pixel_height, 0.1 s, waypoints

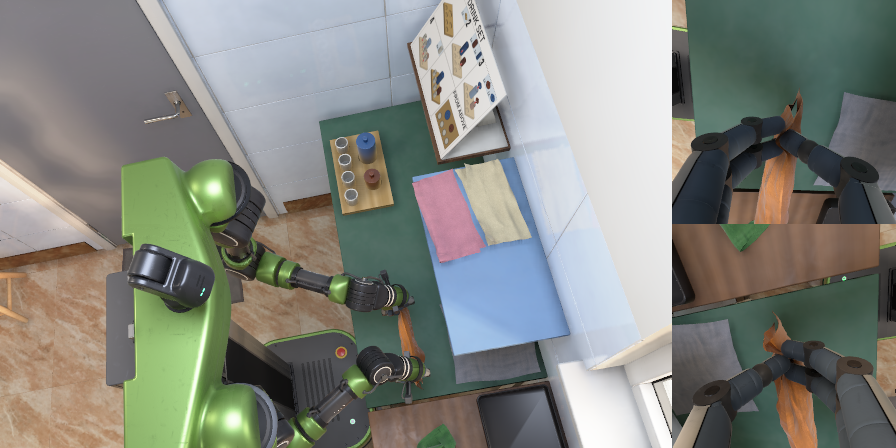R -2 1668 234, 10 100 0, -99 10 -4, 0, tips 0 -3 141, 12 6 144, -12 7 144. L -35 1669 430, 10 100 2, 97 -10 22, 0, tips 0 5 141, 12 -8 144, -12 -7 144. Base. Camera 1825, -12 91 39, 99 13 0

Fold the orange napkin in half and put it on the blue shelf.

R413370226500501502501t500516491i500486493m500487494 L398299225500500502500t500486492i500512494m500513494 B500501500
